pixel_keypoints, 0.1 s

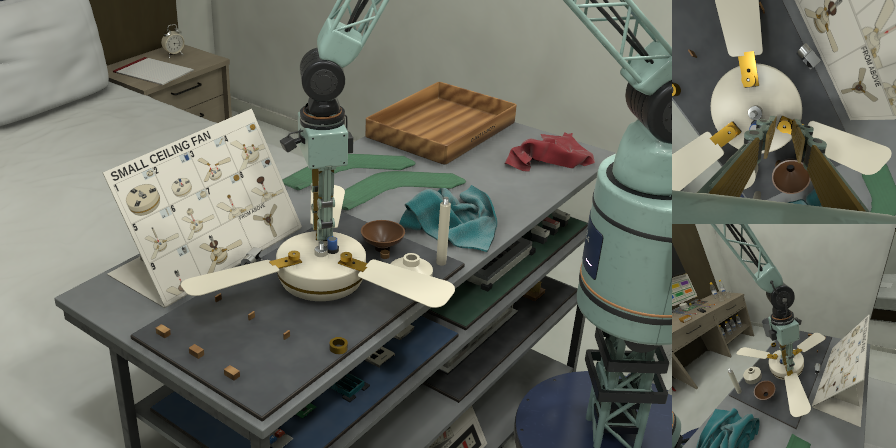R -28 1 1893, 0 86 51, -22 -50 84, 32. Base. Camera 1885, 0 -86 -51

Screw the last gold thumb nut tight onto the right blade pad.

R486425500493506502480491499 B500500500
